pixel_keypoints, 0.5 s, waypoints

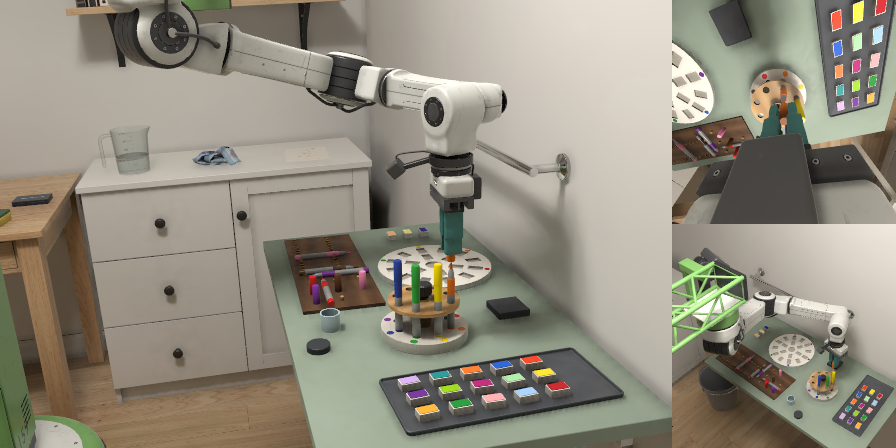R 190 34 1138, 6 95 31, 10 31 -95, 13. Base. Camera 1334, -5 -95 -32

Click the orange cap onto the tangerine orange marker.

R614457509612556505615563515 B500500500
